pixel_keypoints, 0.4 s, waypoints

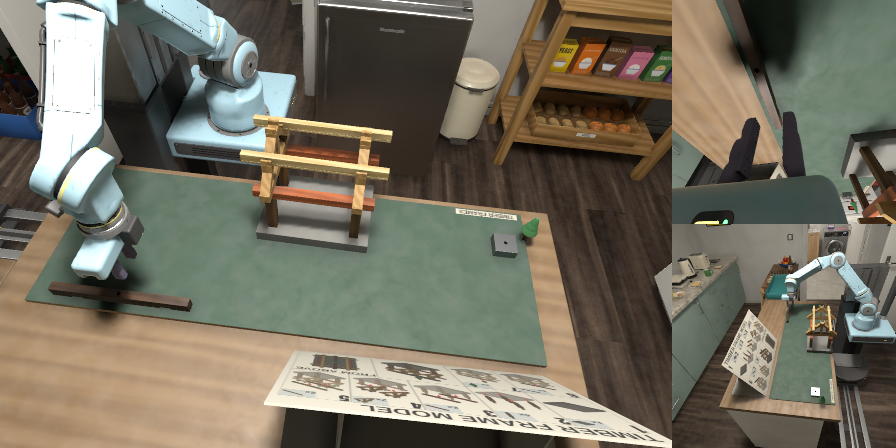R -341 51 708, -3 60 80, 12 -79 60, 28. Camera 727, 4 -59 -80

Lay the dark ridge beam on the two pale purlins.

R252522556276600550286564548
